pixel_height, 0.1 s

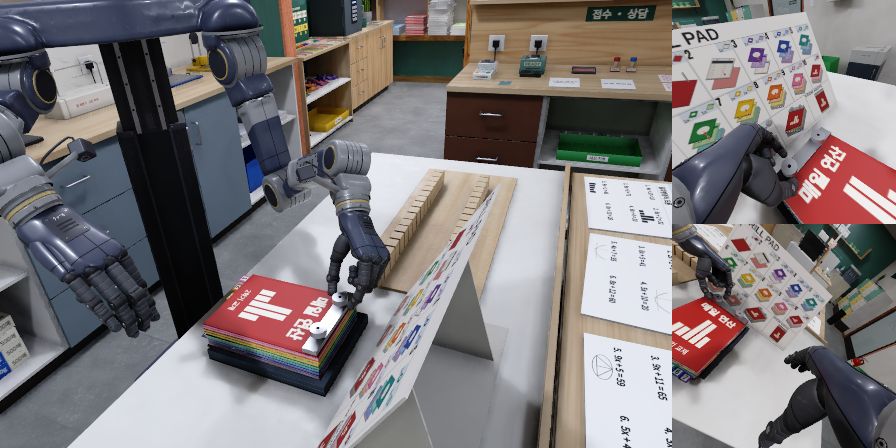R -305 361 473, 0 100 -1, 90 0 -43, 96, tips 15 -12 123, 21 106 124, 4 106 125, -13 107 122, -28 104 102. L -19 477 619, -38 87 -31, -62 1 79, 20, tips 15 -22 124, 15 -71 125, 7 -43 74, -10 -40 66, -21 -39 59. Base. Camera 562, -3 48 87, 100 6 0

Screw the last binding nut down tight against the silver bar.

R113304201t500500500 L341295085493464506500t500501500i500500500m500500500l501500500 B500500500
